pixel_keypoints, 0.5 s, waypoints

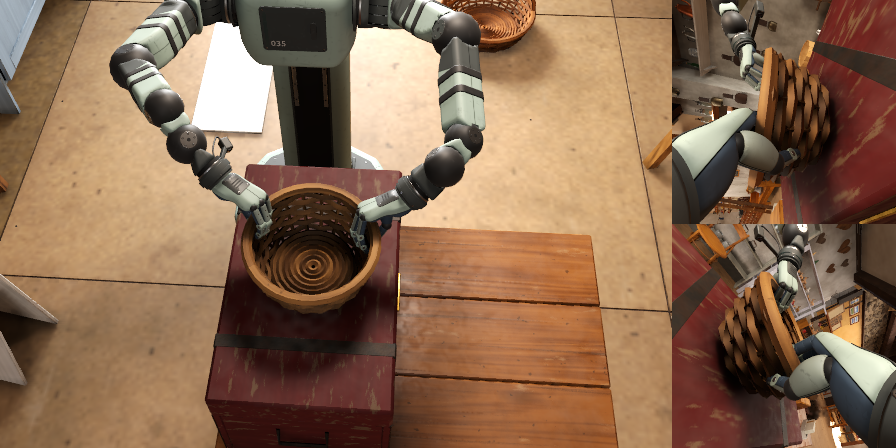R -136 5 1412, 23 79 56, 82 15 -55, 2, tips 13 28 104, 20 41 104, 2 44 105, -10 47 102. L 56 33 1407, -20 85 49, 97 11 20, 2, tips 14 -30 103, 17 -45 105, 4 -44 105, -11 -42 103. Camera 1521, -2 -56 -83

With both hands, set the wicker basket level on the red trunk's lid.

R405427506421506505428508507t505528487i496488494m502491495r501492496 L542445507532530506524530507t500474487i499522487m500502500r501504498
